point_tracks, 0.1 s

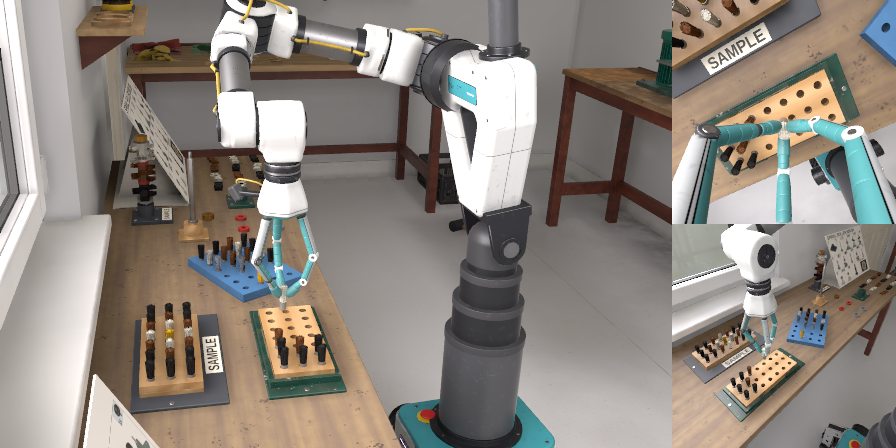R -92 113 1322, -2 93 37, 71 -25 66, 8, tips 0 -10 198, 8 5 199, -10 5 199. Base. Camera 700, 2 -93 -37
0: (281.6, 224.3, 1.277)
1: (275.7, 291.3, 1.313)
2: (287.8, 286.5, 1.331)
3: (0.000, -0.010, 0.198)
4: (0.008, 0.005, 0.199)
5: (-0.010, 0.005, 0.199)
base: (0.000, 0.000, 0.000)

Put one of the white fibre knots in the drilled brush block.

0: (294.6, 244.7, 1.241)
1: (289.9, 312.5, 1.279)
2: (298.8, 308.7, 1.292)
3: (0.000, 0.002, 0.194)
4: (-0.008, -0.005, 0.192)
5: (0.006, -0.003, 0.192)
